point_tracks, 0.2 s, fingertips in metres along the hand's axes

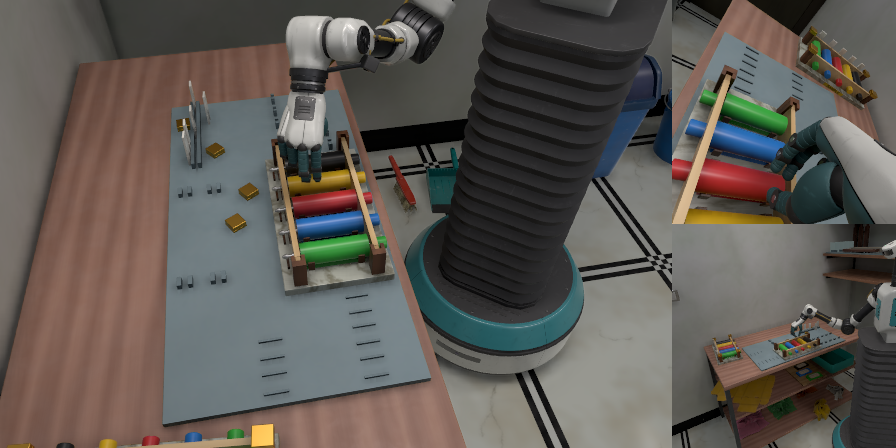R -39 -98 1013, 1 68 73, -15 72 -67, 14, tips 15 33 125, 24 62 126, 6 62 125, -10 40 66, -22 39 60. Base. Camera 1621, -1 -68 -73
0: (310.0, 113.1, 0.925)
1: (314.6, 162.2, 1.024)
2: (311.3, 174.7, 1.001)
3 thumb: (0.015, 0.033, 0.125)
4 index: (0.024, 0.062, 0.126)
5 middle: (0.006, 0.062, 0.125)
6 ring: (-0.010, 0.040, 0.066)
7 little: (-0.022, 0.039, 0.060)
base: (0.000, 0.000, 0.000)

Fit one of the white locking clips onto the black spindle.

0: (288.9, 98.5, 0.957)
1: (297.0, 147.7, 1.056)
2: (290.0, 159.1, 1.034)
5 middle: (0.006, 0.062, 0.126)
6 ring: (-0.010, 0.041, 0.066)
7 little: (-0.021, 0.039, 0.060)
